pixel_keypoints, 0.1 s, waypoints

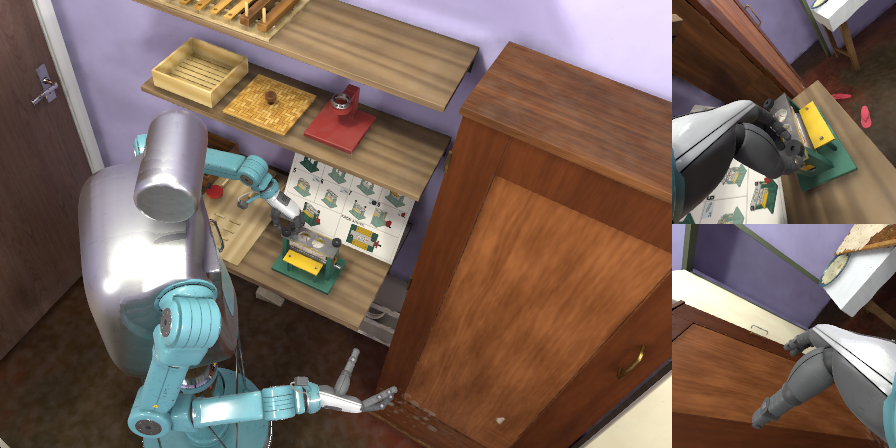R 84 335 1318, 68 -62 40, 70 71 -10, 96, tips 15 -12 123, 21 106 124, 4 106 125. L -147 12 1747, -7 62 78, -96 -25 12, 27, tips 19 -25 124, 21 -71 126, 4 -63 124. Base. Camera 1534, 8 -63 -77

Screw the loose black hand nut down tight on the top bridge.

R500778500 L450462494442498495459504494t498504500i500499500m500493501 B500500500
